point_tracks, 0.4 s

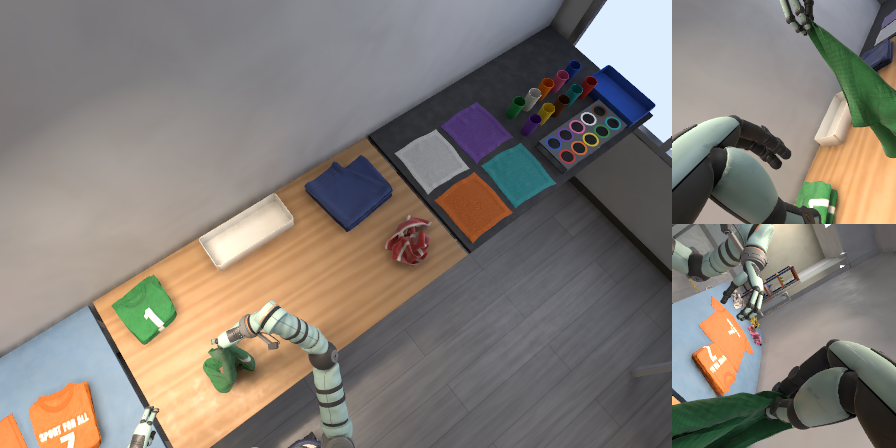R -334 344 1371, -50 31 81, -78 25 -58, 0, tips 12 35 105, 18 41 105, 3 39 106. L -518 564 1351, -3 0 100, -8 100 0, 51, tips 12 -8 104, 18 -71 105, 3 -71 105. Base. Camera 2662, 5 -39 -92
0: (232.8, 337.1, 1.274)
1: (222.6, 340.7, 1.377)
2: (216.2, 343.4, 1.365)
3: (0.012, 0.035, 0.105)
4: (0.018, 0.041, 0.105)
5: (0.003, 0.039, 0.106)
10: (136.5, 440.5, 1.231)
11: (151.8, 433.7, 1.351)
12: (153.9, 408.9, 1.351)
13: (0.012, -0.008, 0.104)
14: (0.018, -0.071, 0.105)
15: (0.003, -0.071, 0.105)
base: (0.000, 0.000, 0.000)

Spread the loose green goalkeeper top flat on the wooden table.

0: (233.1, 337.2, 1.273)
1: (222.8, 340.5, 1.376)
2: (216.5, 343.5, 1.364)
3: (0.018, 0.072, 0.081)
4: (0.015, 0.017, 0.091)
5: (0.005, 0.026, 0.098)
10: (136.5, 440.6, 1.231)
11: (151.9, 433.8, 1.350)
12: (153.9, 408.9, 1.351)
13: (0.013, -0.008, 0.104)
14: (0.019, -0.071, 0.105)
15: (0.004, -0.071, 0.105)
